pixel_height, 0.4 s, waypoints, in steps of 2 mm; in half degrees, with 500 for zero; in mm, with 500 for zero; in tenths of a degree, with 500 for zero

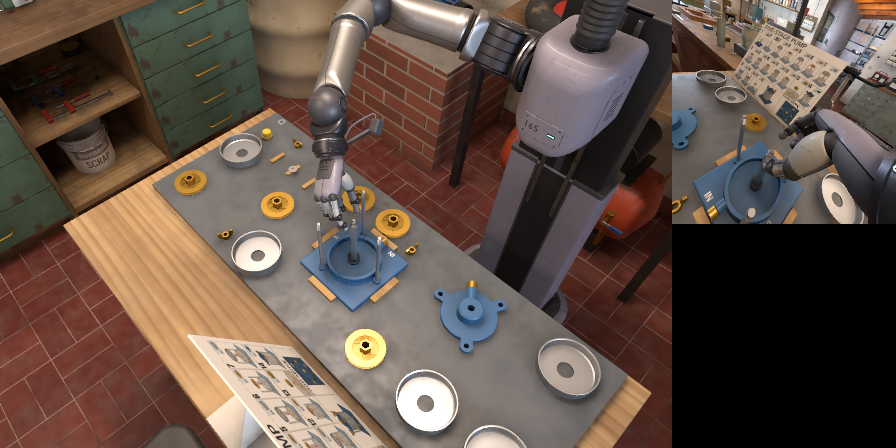R 6 723 593, 41 87 -27, -45 -7 -89, 22, tips 12 16 105, 13 64 106, 5 36 64, -9 33 56. Base. Camera 1755, -2 78 62, 100 3 0

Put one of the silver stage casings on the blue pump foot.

R350216516500500500559t500474499i505525499m498551542r497555546
